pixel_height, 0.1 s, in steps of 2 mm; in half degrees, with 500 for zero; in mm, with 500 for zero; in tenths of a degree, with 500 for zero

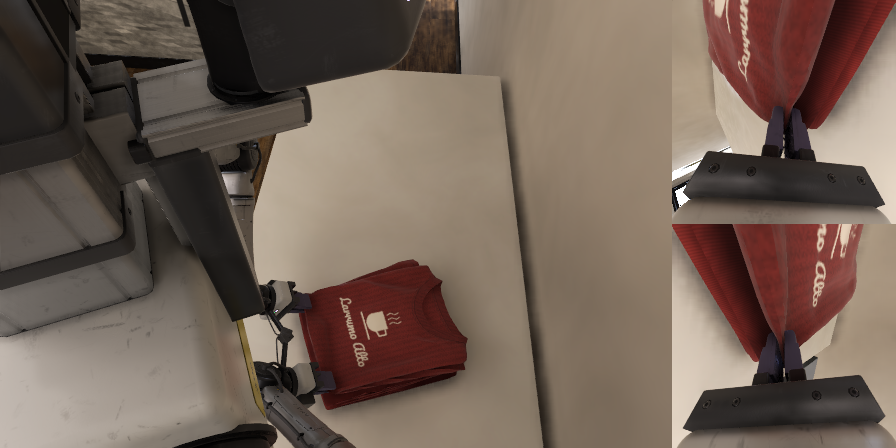R -47 1021 296, 73 64 23, 62 -76 19, 7. L -105 1022 487, 73 65 22, -62 76 -19, 7. Base. Camera 1905, -2 82 58, 100 3 0

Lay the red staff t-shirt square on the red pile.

R325382440500500499499 L302303441500500500499 B500500500
